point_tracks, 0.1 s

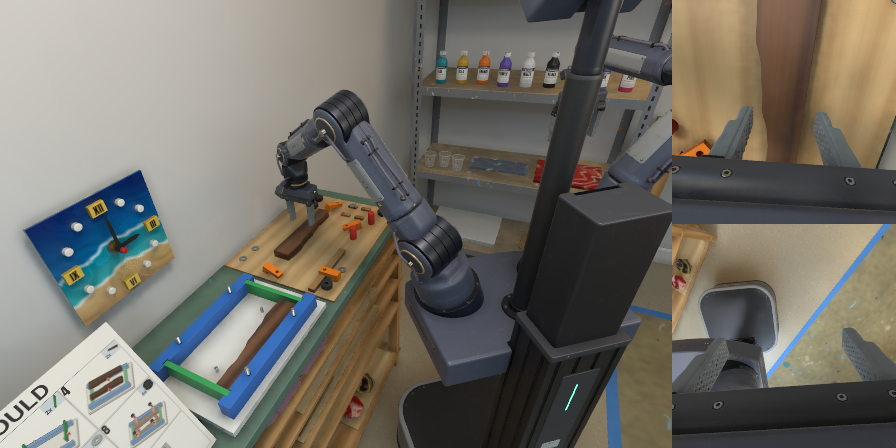R 660 -251 1097, 7 83 56, 98 -17 12, 110. L -105 -16 1214, 7 83 56, -87 -23 44, 58. Base. Camera 1591, -7 -83 -56
0: (582.6, 90.0, 1.030)
1: (549.6, 136.9, 1.089)
2: (591.5, 130.3, 1.105)
10: (296.2, 183.7, 1.147)
11: (290.8, 215.1, 1.231)
12: (311.7, 220.7, 1.196)
base: (0.000, 0.000, 0.000)

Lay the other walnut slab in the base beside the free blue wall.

0: (582.7, 90.1, 1.030)
1: (549.6, 136.9, 1.089)
2: (591.5, 130.3, 1.105)
10: (297.5, 191.1, 1.160)
11: (292.0, 221.6, 1.245)
12: (312.7, 227.3, 1.210)
